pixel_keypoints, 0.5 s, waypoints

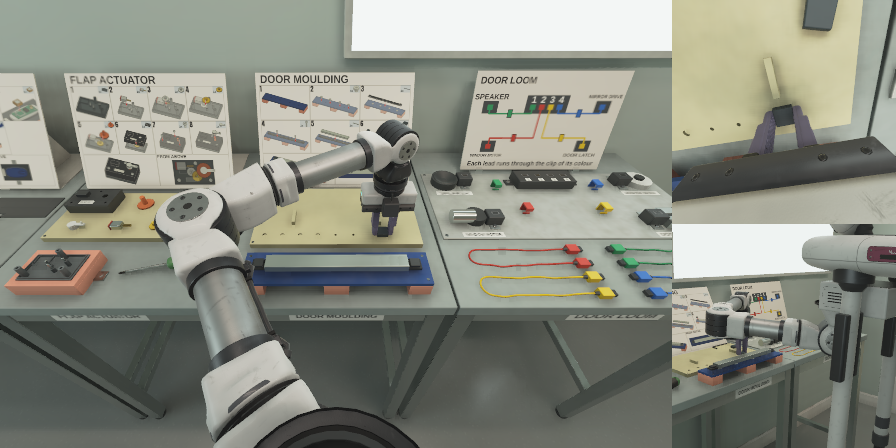R 109 12 700, 0 72 69, 100 -2 3, 26. Base. Head 0 44. Camera 509, 0 -72 -69

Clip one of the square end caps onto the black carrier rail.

R552426460541492466549492465 B500500500
